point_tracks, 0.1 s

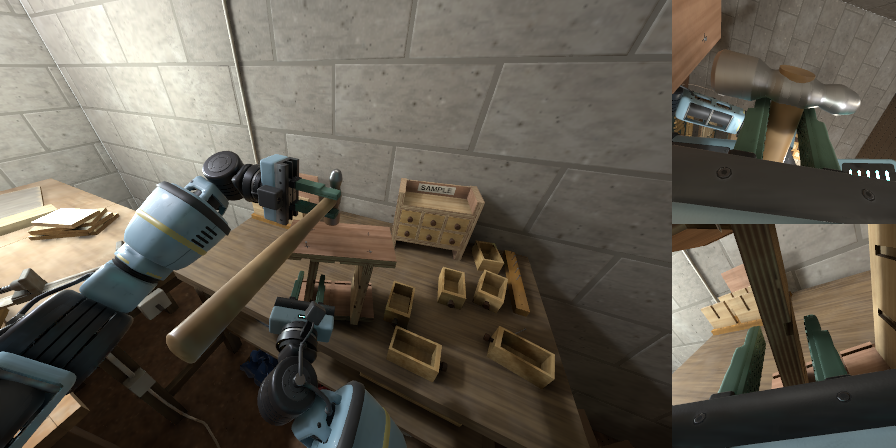R -55 123 495, 8 -57 82, 98 19 4, 36. L -8 -34 375, 93 27 -24, 11 -84 -53, 25. Base. Head -4 35. Camera 1330, 0 -82 -57
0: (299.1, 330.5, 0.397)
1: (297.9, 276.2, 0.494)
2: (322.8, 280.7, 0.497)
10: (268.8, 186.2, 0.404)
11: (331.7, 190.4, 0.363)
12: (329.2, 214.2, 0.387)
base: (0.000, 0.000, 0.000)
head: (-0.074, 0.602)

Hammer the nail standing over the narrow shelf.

0: (297.7, 337.2, 0.387)
1: (296.7, 280.4, 0.484)
2: (322.0, 285.0, 0.487)
10: (268.6, 185.9, 0.404)
11: (330.9, 196.9, 0.369)
12: (329.8, 207.6, 0.380)
head: (-0.071, 0.602)
